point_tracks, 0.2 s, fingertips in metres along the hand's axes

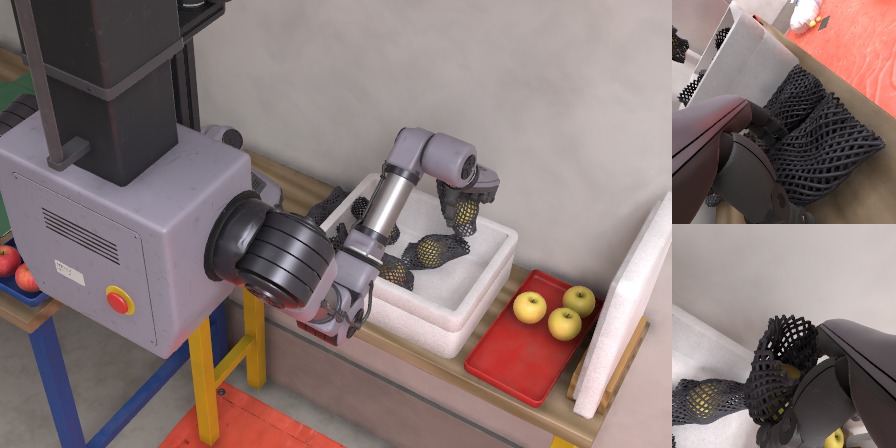R 234 -29 1748, -2 72 69, 59 -55 59, 59, tips 15 8 124, 24 81 125, 5 82 125, -12 43 56, -28 40 51. L -149 5 1952, 10 56 83, -85 -38 36, 82, tips 15 2 124, 25 -95 126, 5 -95 126, -11 -40 66, -27 -38 59. Base. Camera 1376, 3 -73 -69
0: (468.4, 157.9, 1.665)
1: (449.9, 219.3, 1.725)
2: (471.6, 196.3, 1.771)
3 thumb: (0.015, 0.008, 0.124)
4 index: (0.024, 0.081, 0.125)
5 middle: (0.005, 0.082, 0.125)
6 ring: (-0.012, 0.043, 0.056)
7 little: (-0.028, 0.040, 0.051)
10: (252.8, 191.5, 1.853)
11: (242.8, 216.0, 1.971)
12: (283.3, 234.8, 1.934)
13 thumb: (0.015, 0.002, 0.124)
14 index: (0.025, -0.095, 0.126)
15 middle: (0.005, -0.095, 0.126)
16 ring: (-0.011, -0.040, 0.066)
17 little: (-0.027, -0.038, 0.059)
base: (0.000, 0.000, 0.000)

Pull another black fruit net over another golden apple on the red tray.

0: (456.4, 156.2, 1.669)
1: (440.8, 215.9, 1.732)
2: (456.2, 196.5, 1.772)
3 thumb: (0.016, 0.022, 0.123)
4 index: (0.023, 0.073, 0.125)
5 middle: (0.005, 0.073, 0.124)
7 little: (-0.027, 0.040, 0.052)
10: (252.8, 191.6, 1.853)
11: (242.9, 216.0, 1.971)
12: (283.4, 234.8, 1.934)
13 thumb: (0.015, 0.002, 0.125)
17 little: (-0.027, -0.038, 0.060)
